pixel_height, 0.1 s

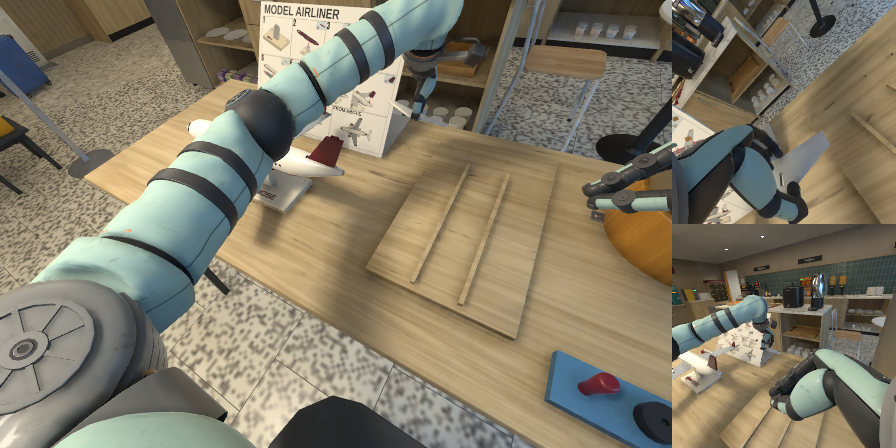R 201 194 165, -69 67 27, 36 0 93, 0, tips 11 34 103, 18 40 105, 3 41 105. L 125 332 512, -18 95 -25, -31 -30 -90, 22, tips 13 -15 91, 14 -62 91, 5 -38 55. Base. Head 32 42. Camera 471, -9 79 61, 99 11 0

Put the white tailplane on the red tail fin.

R601192277t500502499i501501500m501500500 L416116141500502500485t500498499i500503499m500500500 B500500500 E499500
